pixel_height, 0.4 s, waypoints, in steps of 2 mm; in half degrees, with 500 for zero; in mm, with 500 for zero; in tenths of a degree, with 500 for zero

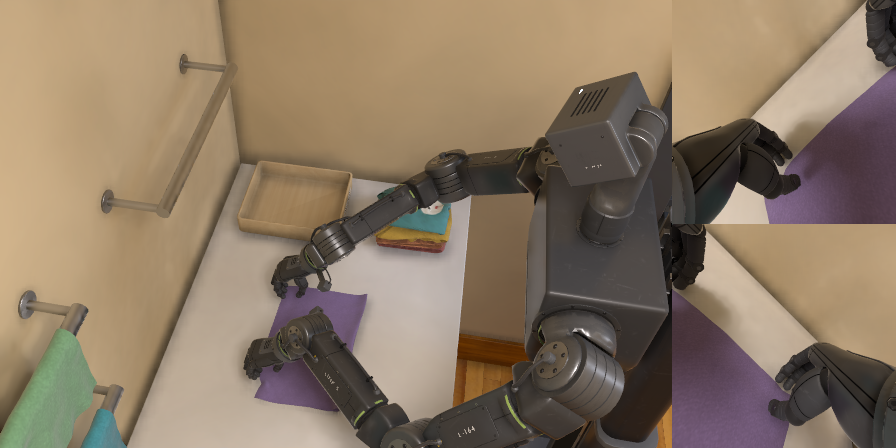R -101 1293 945, 0 100 0, -99 0 16, 21, tips 11 22 104, 19 56 106, 3 55 106, -11 56 103, -23 57 92. L -139 1293 761, 1 100 0, 97 -1 -23, 20, tips 13 -23 105, 18 -56 106, 3 -55 105, -11 -56 102, -23 -57 92. Base. Camera 2121, 0 75 67, 100 0 0

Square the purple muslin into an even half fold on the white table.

R290297405500500500499t501501501i499499499m501500500r500500500l500500500 L268369406500500500501t500500500i500500500m500500500r500500500l501500500 B500500500
